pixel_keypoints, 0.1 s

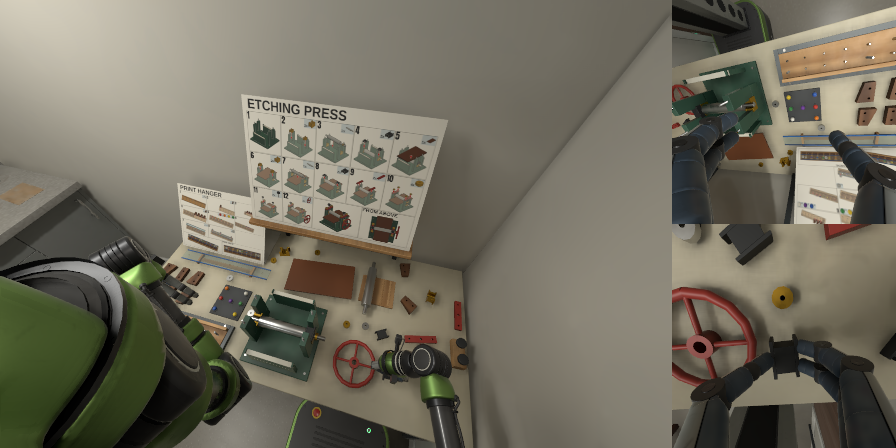R 168 477 796, 0 64 77, 97 17 -15, 22, tips 0 -19 143, 12 21 146, -12 21 146. L -458 192 725, 25 61 75, -83 -26 49, 99, tips 0 59 145, 12 -57 147, -12 -57 147. Base. Camera 1835, 0 -64 -77

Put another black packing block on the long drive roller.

R538685472529698474538701477t500529485i500474489m500474489 L310567500333584503356609497t500500500i500500500m500500500 B500500500
